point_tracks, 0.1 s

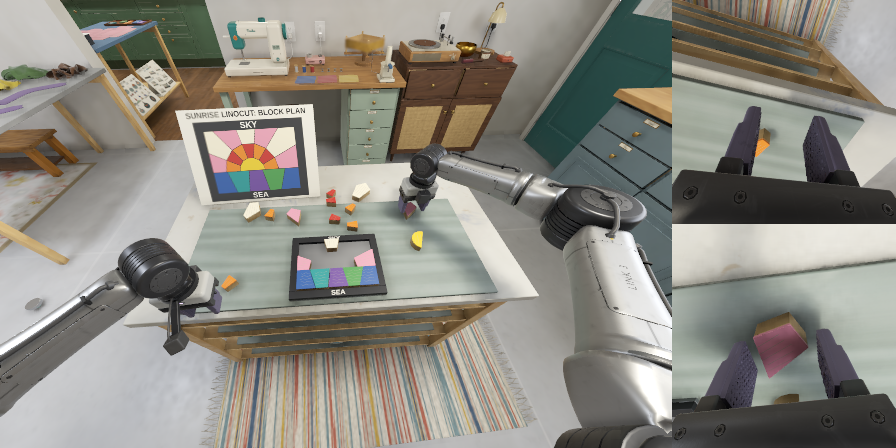R 249 -60 737, -1 63 77, 99 -10 9, 58. L -291 179 494, 0 63 77, -99 11 -10, 42. Base. Head -29 51. Camera 1316, 0 -63 -77
0: (421.9, 175.7, 0.645)
1: (399.4, 205.8, 0.734)
2: (422.0, 203.6, 0.741)
10: (172.9, 280.6, 0.401)
11: (188.4, 306.4, 0.491)
12: (217.9, 302.1, 0.497)
base: (0.000, 0.000, 0.000)
head: (-0.510, 0.886)

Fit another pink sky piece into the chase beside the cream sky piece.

0: (421.4, 176.8, 0.648)
1: (399.1, 206.7, 0.737)
2: (421.6, 204.5, 0.744)
10: (172.8, 280.4, 0.401)
11: (188.4, 306.2, 0.491)
12: (217.8, 302.0, 0.497)
